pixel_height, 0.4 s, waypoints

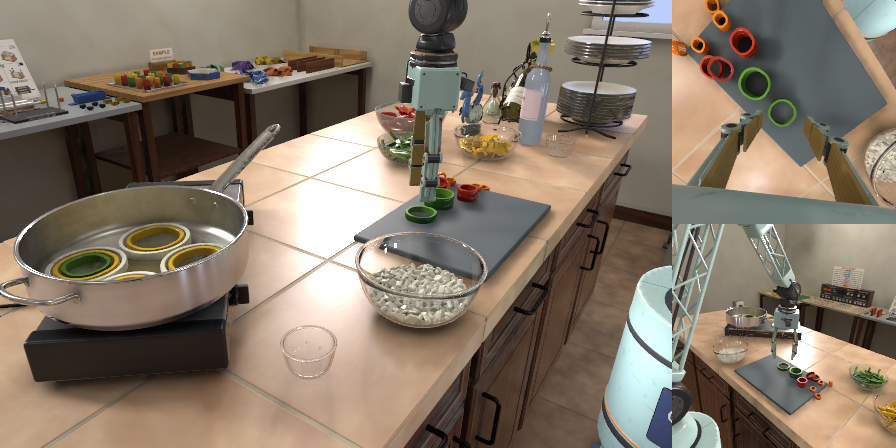R 183 397 1038, -1 100 -1, 9 -1 -100, 82. Base. Camera 493, 0 43 90, 100 0 0

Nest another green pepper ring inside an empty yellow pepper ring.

R422184089502500498500 B500500500
